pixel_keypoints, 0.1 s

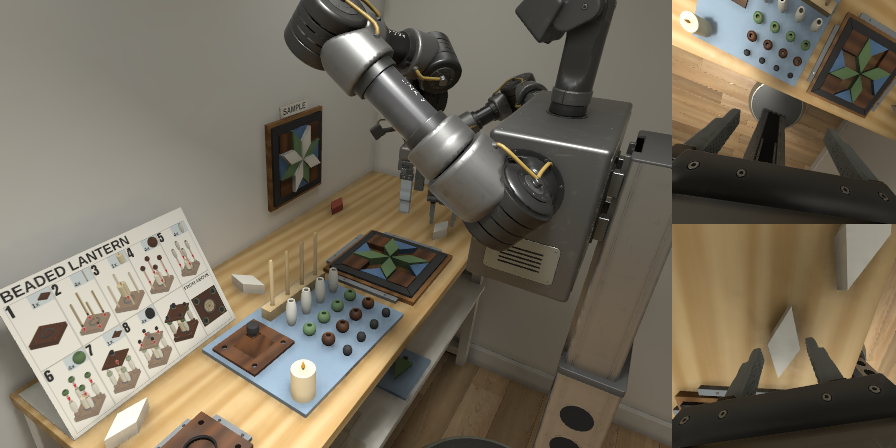R 345 -10 1589, -2 88 47, 96 15 -22, 56. L 161 -60 1028, -3 88 47, 38 -42 82, 110. Base. Camera 779, 3 -88 -47

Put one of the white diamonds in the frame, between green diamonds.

R609448503593496503616501503 L581374500 B500500500
